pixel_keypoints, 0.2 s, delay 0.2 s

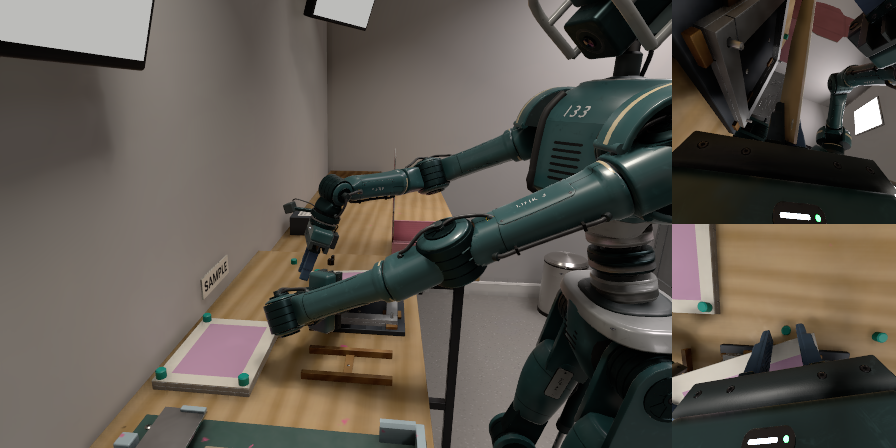R -75 113 1042, -36 91 22, -13 -28 95, 33. L 37 139 917, 60 -8 80, 3 -99 -12, 2. Base. Camera 482, 0 -96 -28

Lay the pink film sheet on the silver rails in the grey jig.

R485502500468576503467565496 L482617503519591502519602501 B500500500
